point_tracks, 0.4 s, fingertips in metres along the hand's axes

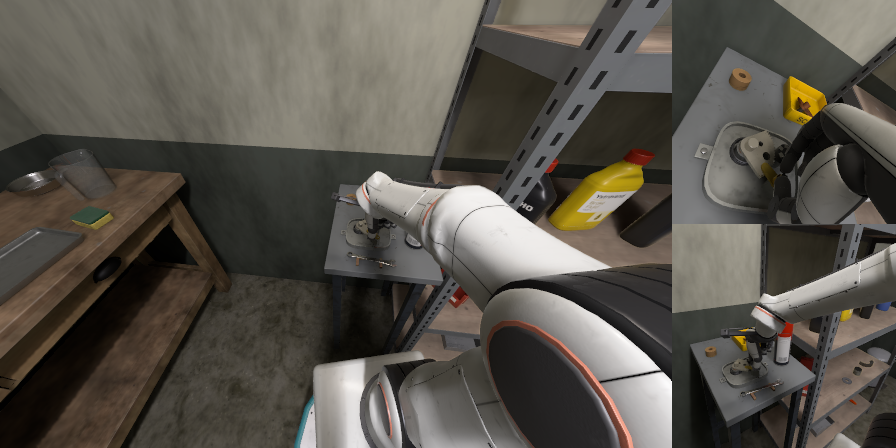R 133 28 767, -1 71 71, 44 -63 64, 0, tips 25 52 155, 26 80 156, 9 61 105, -14 58 93, -30 55 85. Base. Camera 616, 0 -71 -70
0: (378.9, 204.2, 0.683)
1: (372.9, 233.0, 0.761)
2: (374.8, 229.2, 0.774)
3 thumb: (0.025, 0.052, 0.155)
4 index: (0.026, 0.080, 0.156)
5 middle: (0.009, 0.061, 0.105)
6 ring: (-0.014, 0.058, 0.093)
7 little: (-0.030, 0.055, 0.085)
base: (0.000, 0.000, 0.000)

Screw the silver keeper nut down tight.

0: (378.9, 204.3, 0.682)
1: (372.4, 232.8, 0.761)
2: (375.4, 229.4, 0.772)
3 thumb: (0.025, 0.058, 0.152)
4 index: (0.027, 0.075, 0.154)
5 middle: (0.009, 0.061, 0.102)
6 ring: (-0.014, 0.058, 0.089)
7 little: (-0.029, 0.055, 0.081)
